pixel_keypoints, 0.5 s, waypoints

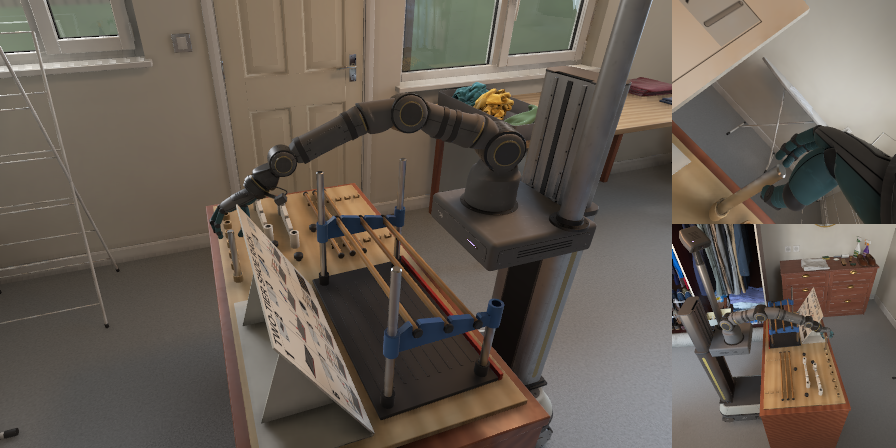R -255 22 1037, -18 87 45, -94 -1 -35, 34, tips 13 16 104, 20 63 106, 5 63 105. Base. Camera 704, -2 -86 -51

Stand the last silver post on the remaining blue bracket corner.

R400463517409529517383530514t500499500i500500499m500499500 B500500500
